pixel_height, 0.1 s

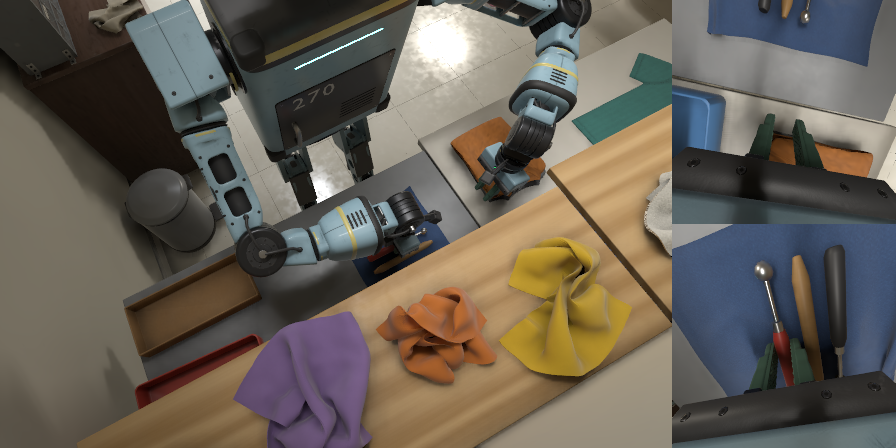R 95 1022 349, -1 100 0, 46 0 -89, 18. L 316 946 461, -18 98 -9, -46 0 89, 25. Base. Camera 1045, -5 93 37, 100 6 0

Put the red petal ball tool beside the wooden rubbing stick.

R394244023500500500496 L483190100 B500500500
